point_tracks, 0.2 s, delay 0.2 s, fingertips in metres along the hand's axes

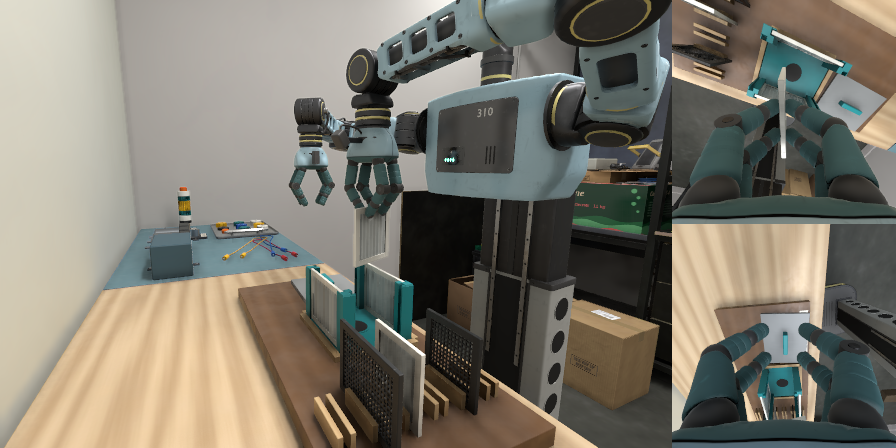R -63 -63 891, 0 99 17, 94 -6 33, 30, tips 19 -23 131, 19 23 131, -19 23 131, -19 -23 131. L 62 -28 594, 1 99 16, -71 -11 70, 0, tips 19 6 131, 19 -10 131, -19 -9 131, -19 8 130. Base. Camera 1174, 0 -99 -17
0: (310.0, 151.8, 0.871)
1: (301.4, 199.1, 0.883)
2: (319.8, 198.4, 0.899)
3 thumb: (0.019, -0.023, 0.131)
4 index: (0.019, 0.023, 0.131)
5 middle: (-0.019, 0.023, 0.131)
6 ring: (-0.019, -0.023, 0.131)
10: (371.6, 136.1, 0.574)
11: (366.5, 206.6, 0.601)
12: (375.5, 207.5, 0.587)
13 thumb: (0.019, 0.006, 0.131)
14 index: (0.019, -0.010, 0.131)
15 middle: (-0.019, -0.009, 0.131)
16 ring: (-0.019, 0.008, 0.130)
base: (0.000, 0.000, 0.000)

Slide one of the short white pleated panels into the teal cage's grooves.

0: (309.9, 151.8, 0.872)
1: (301.3, 199.1, 0.883)
2: (319.9, 198.4, 0.900)
10: (338.3, 144.0, 0.645)
11: (335.9, 206.6, 0.674)
12: (340.4, 207.8, 0.656)
13 thumb: (0.019, -0.009, 0.123)
14 index: (0.019, 0.013, 0.119)
15 middle: (-0.019, 0.013, 0.119)
16 ring: (-0.019, -0.012, 0.119)
